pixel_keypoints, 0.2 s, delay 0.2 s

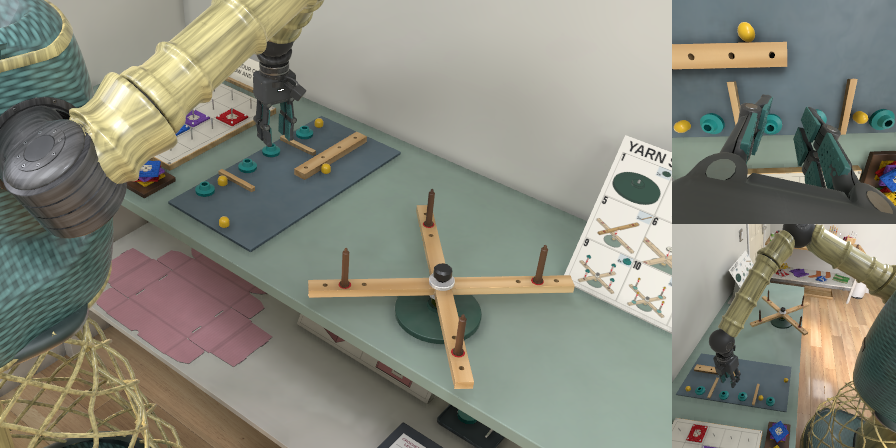R -136 -206 1964, -3 80 59, -85 29 -44, 41. Base. Camera 1109, 2 -80 -60

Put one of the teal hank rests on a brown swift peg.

R433295525446358525423369524 B500500500
